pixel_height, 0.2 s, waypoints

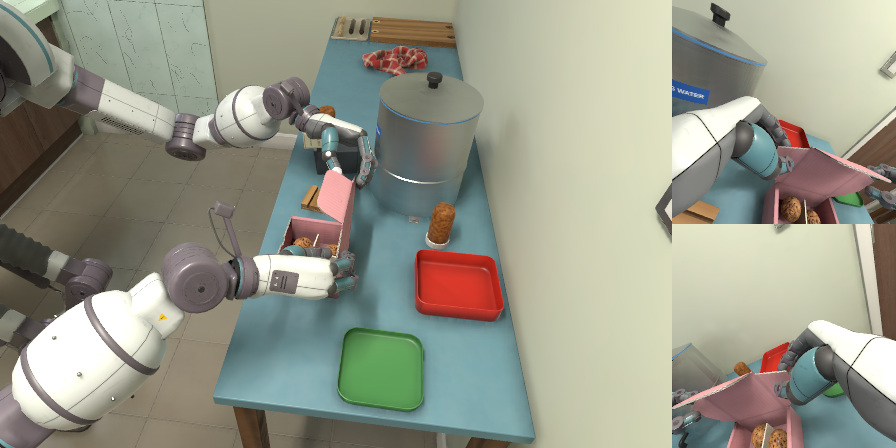R 17 596 554, 43 50 76, 88 -5 -47, 15, tips 22 40 153, 30 76 154, 6 76 154. L 54 593 780, 15 50 -85, -99 5 -14, 15, tips 22 -41 153, 30 -76 155, 6 -76 154. Base. Camera 759, 2 68 73, 100 -4 0

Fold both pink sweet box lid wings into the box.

R333257163500500500494t500504500i500496500m500495500 L350178166500500500492t500495500i500506500m500505500 B500500500
